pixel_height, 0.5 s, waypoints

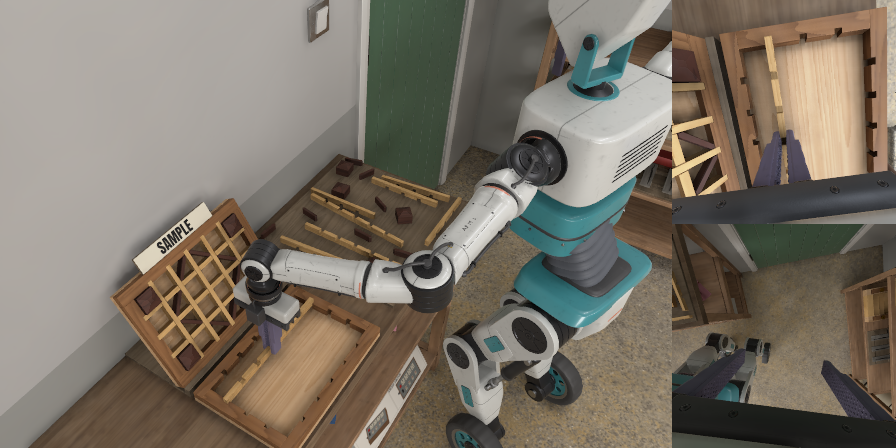R 633 753 1442, 0 100 0, 78 0 63, 128. L -137 1030 732, 0 100 0, 85 0 -53, 9. Base. Camera 1070, 0 68 73, 100 0 0

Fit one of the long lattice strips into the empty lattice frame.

R572061317 L271347028500500500491 B500500500
